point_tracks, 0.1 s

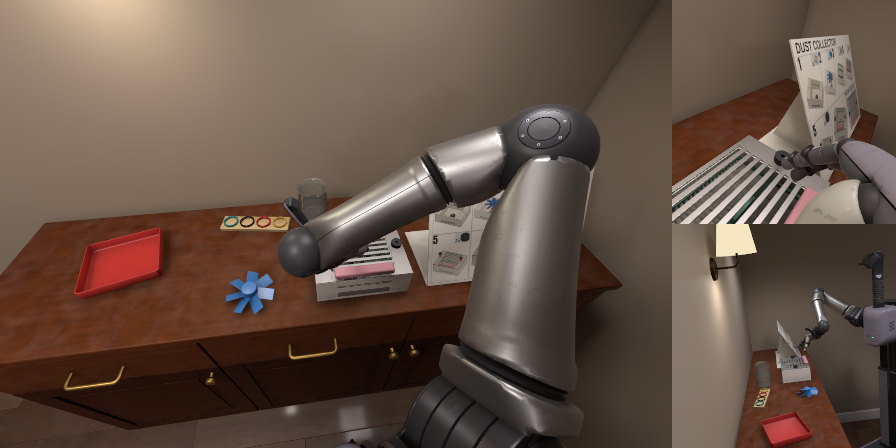R 16 38 578, -16 17 97, 96 -20 19, 81, tips 13 -10 103, 20 88 104, 5 89 105, -9 34 56. Base. Head -33 46. Camera 1486, 0 -70 -72
0: (356.0, 233.5, 0.461)
1: (319.2, 246.6, 0.568)
2: (365.2, 236.3, 0.588)
3: (0.013, -0.010, 0.103)
4: (0.020, 0.088, 0.104)
5: (0.005, 0.089, 0.105)
6: (-0.009, 0.034, 0.056)
base: (0.000, 0.000, 0.000)
head: (-0.585, 0.798)

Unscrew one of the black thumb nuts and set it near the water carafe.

0: (364.7, 226.3, 0.477)
1: (332.0, 242.2, 0.585)
2: (370.2, 237.7, 0.599)
3: (0.013, 0.001, 0.104)
4: (0.020, 0.073, 0.105)
5: (0.005, 0.077, 0.105)
6: (-0.009, 0.033, 0.055)
